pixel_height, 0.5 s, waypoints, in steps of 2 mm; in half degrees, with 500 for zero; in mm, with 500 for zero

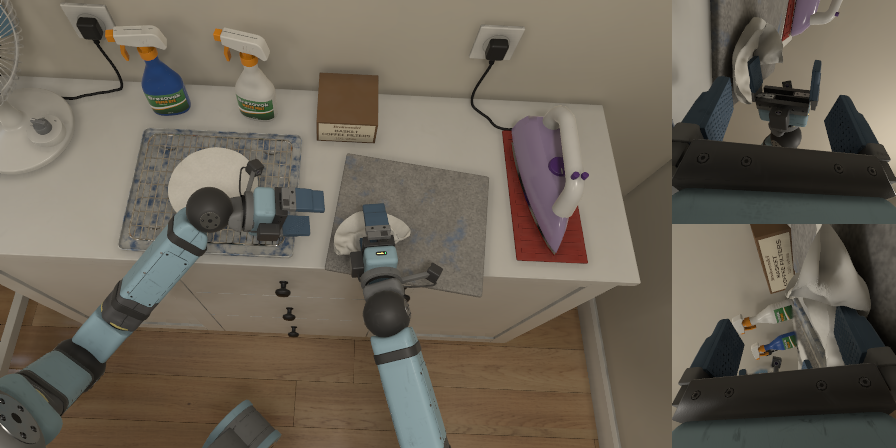R 92 830 352, -9 22 97, 2 98 -22, 93. L -22 804 366, 96 25 8, 25 -97 2, 94. Camera 1703, 3 92 40, 100 -3 0

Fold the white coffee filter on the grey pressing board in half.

R372230439514501501501 L309213450500500500500
